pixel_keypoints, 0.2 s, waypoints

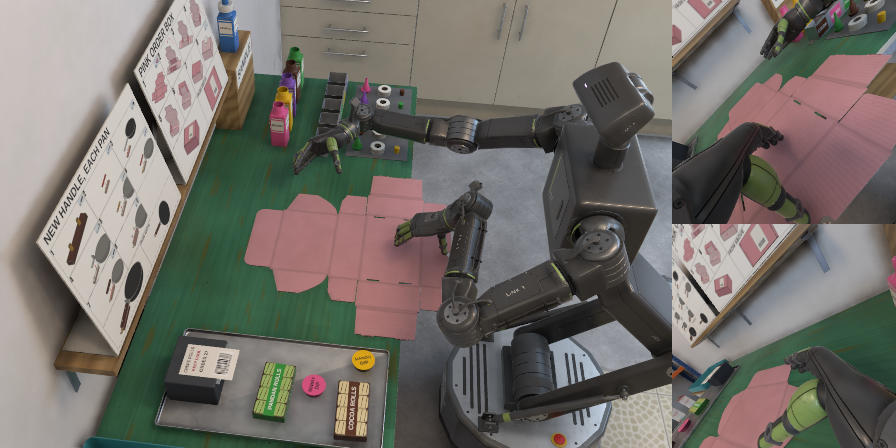R -50 -153 1912, -11 87 -48, -99 -9 7, 96, tips 15 -12 123, 21 106 124, 4 106 125, -13 107 122, -28 104 102. L 224 51 1806, -5 68 73, 92 31 -23, 96, tips 15 12 123, 21 -106 124, 4 -106 126, -13 -107 122, -28 -104 102. Base. Camera 2160, 2 -69 -72

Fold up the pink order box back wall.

R486363500t500500500i500499500m500500500r500500500l500500500 L593483502606542502564519501t500500500m500500500 B500500500
